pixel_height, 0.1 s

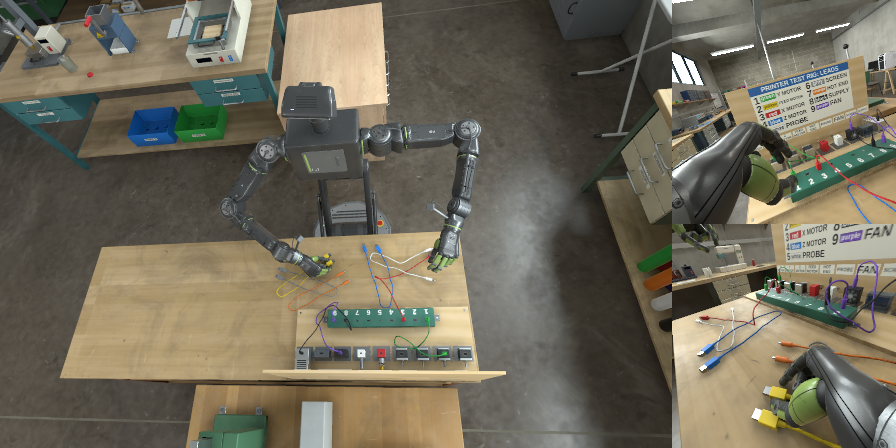R -254 1478 537, 58 74 34, 50 0 -87, 11, tips 16 28 124, 15 64 125, 6 44 74, -10 40 66, -21 39 59. L 160 1264 439, -46 78 -41, 2 48 88, 24, tips 15 -27 124, 24 -67 125, 6 -66 125, -10 -40 66, -21 -39 59. Base. Camera 1492, -13 89 44, 99 15 0

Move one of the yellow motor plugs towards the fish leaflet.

R327263012500500500493t499505500i500495500m500500499r500500500l500500500 L431263228500500500501t499501501i501499500m500500500r500500500l500500500 B500500500
